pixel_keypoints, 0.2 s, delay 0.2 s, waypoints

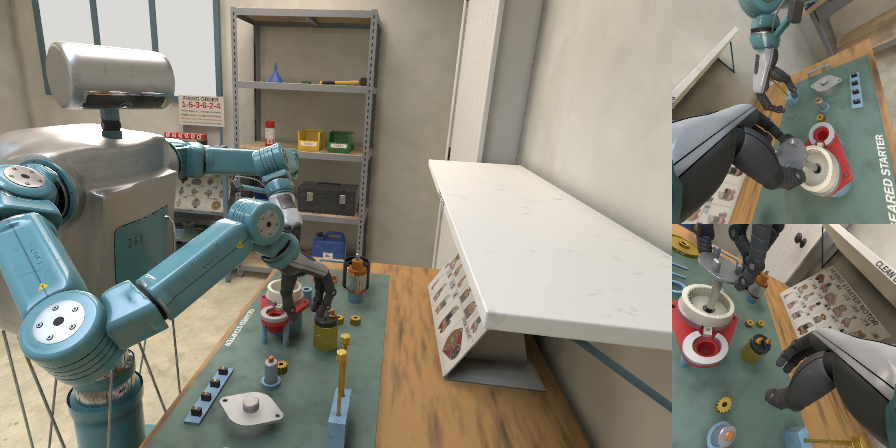R -57 162 786, -4 95 30, 81 -14 57, 37, tips 15 21 124, 24 72 125, 6 73 125. L -110 72 925, -3 96 28, -54 -25 80, 31, tips 15 -14 124, 16 -77 125, 6 -45 63. Base. Camera 1327, 4 -95 -30

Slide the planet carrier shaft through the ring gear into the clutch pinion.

R469538500456634499481622500t500500501i500500501m500500501 L449476504445551497452559511t502475495i502525494m500500500 B500500500
